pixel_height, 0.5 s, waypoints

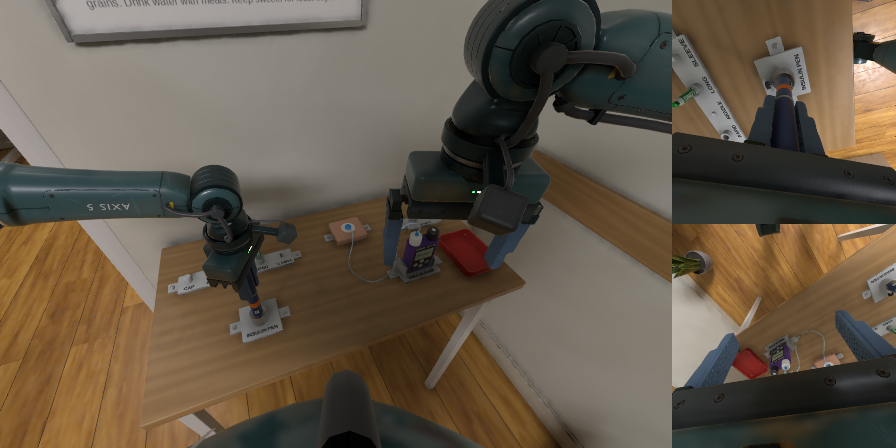R 123 245 217, 0 100 0, -100 0 3, 110. L -158 428 300, 0 100 0, -16 0 -99, 21. Base. Camera 547, 0 67 74, 100 0 0

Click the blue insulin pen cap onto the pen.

R441254301 L248286121500501500525 B500500500
